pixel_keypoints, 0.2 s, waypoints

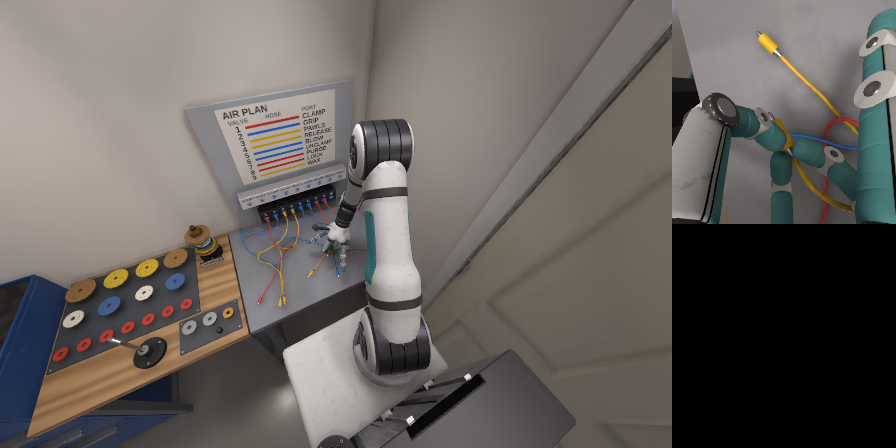R -23 118 939, -30 80 52, 61 -26 75, 11, tips 0 -11 129, 95 -31 143, 10 10 132, -10 10 131, -96 -31 143. Base. Camera 880, 0 -64 -77

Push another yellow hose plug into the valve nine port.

R514493537496516551500518535t500500500i504498497m496499498r504499498l496499497 B500500500
